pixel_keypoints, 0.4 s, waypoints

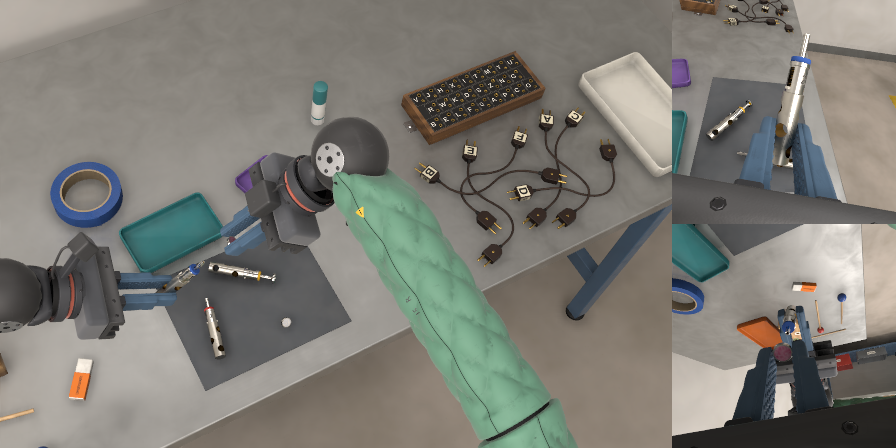R -129 19 1071, -69 46 56, 26 88 -40, 15. L -231 89 1137, 81 2 59, 31 84 -45, 16. Camera 1227, 8 -50 -86

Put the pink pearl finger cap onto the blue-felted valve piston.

R456449512389509502397540505 L241602500330607503326588497
